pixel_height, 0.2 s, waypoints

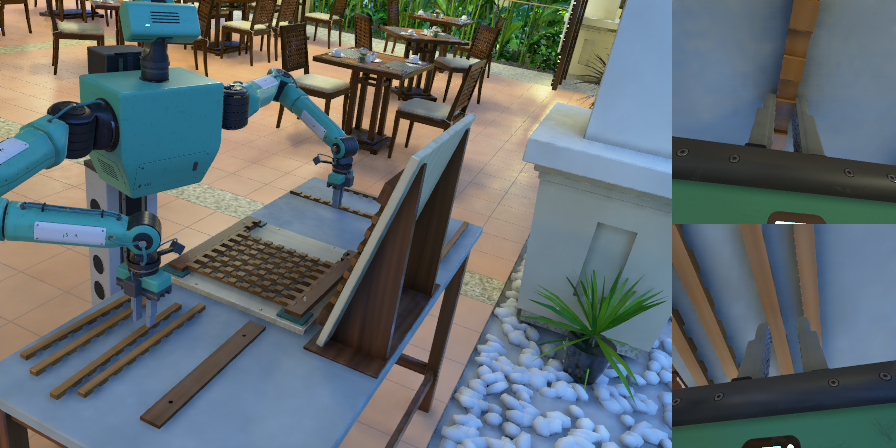R -322 808 1126, 0 100 0, 90 0 -43, 26. L 111 849 1967, 0 100 0, 44 0 90, 17. Base. Camera 863, 5 43 90, 99 -13 0

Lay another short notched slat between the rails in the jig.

R143316054500500500500 L336199030500500500491 B500500500
